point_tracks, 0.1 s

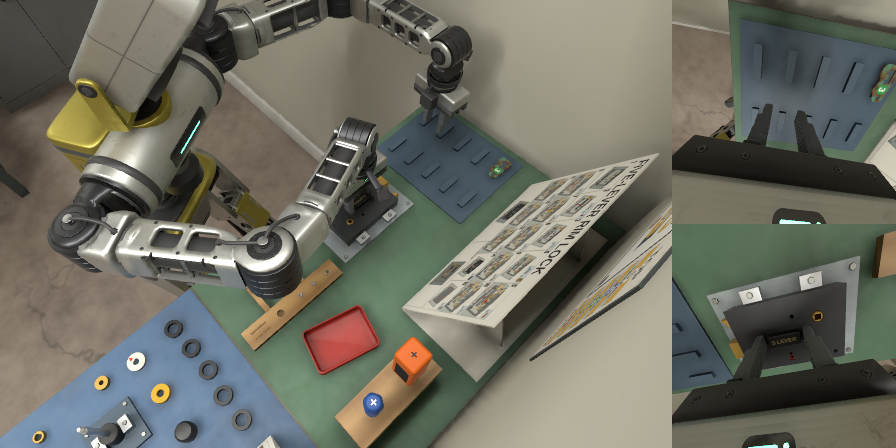R 52 -54 991, 7 47 88, -74 62 -28, 52. L 223 -232 1035, 5 46 89, 62 68 -39, 32. Base. Camera 896, -6 -47 -88
0: (357.8, 165.8, 0.885)
1: (371.0, 188.3, 1.000)
2: (347.0, 208.3, 0.981)
10: (441.8, 81.5, 0.929)
11: (441.7, 127.3, 1.025)
12: (425.5, 113.6, 1.045)
base: (0.000, 0.000, 0.000)

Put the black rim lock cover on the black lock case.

0: (358.1, 165.6, 0.885)
1: (372.3, 187.4, 1.001)
2: (346.0, 209.3, 0.979)
10: (441.7, 81.5, 0.929)
11: (441.7, 127.3, 1.025)
12: (425.5, 113.6, 1.045)
